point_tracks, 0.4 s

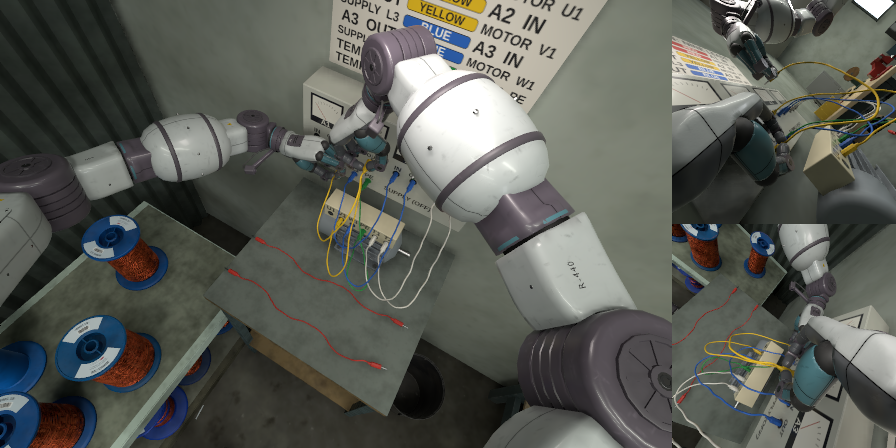R 66 -117 688, 36 56 74, -80 -22 56, 0, tips 24 44 133, 27 70 135, 9 56 78. L 11 -126 851, 72 48 50, -61 10 79, 0, tips 28 -47 131, 28 -67 134, 9 -55 79. Base. Camera 879, 8 -53 -85
0: (347.3, 122.4, 0.599)
1: (370.4, 168.1, 0.683)
2: (362.4, 166.9, 0.694)
3: (0.024, 0.044, 0.133)
4: (0.027, 0.070, 0.135)
5: (0.009, 0.056, 0.078)
10: (303.7, 147.4, 0.791)
11: (336.8, 175.6, 0.858)
12: (341.6, 173.9, 0.843)
13: (0.028, -0.047, 0.131)
14: (0.028, -0.067, 0.134)
15: (0.009, -0.055, 0.079)
base: (0.000, 0.000, 0.000)

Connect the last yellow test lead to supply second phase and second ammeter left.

0: (348.6, 122.4, 0.603)
1: (371.4, 167.9, 0.687)
2: (363.2, 166.7, 0.698)
3: (0.025, 0.048, 0.131)
4: (0.028, 0.064, 0.132)
5: (0.009, 0.055, 0.079)
10: (303.9, 146.7, 0.792)
11: (336.8, 175.2, 0.859)
12: (341.6, 173.5, 0.843)
13: (0.026, -0.061, 0.125)
14: (0.031, -0.054, 0.127)
15: (0.009, -0.055, 0.080)
base: (0.000, 0.000, -0.001)
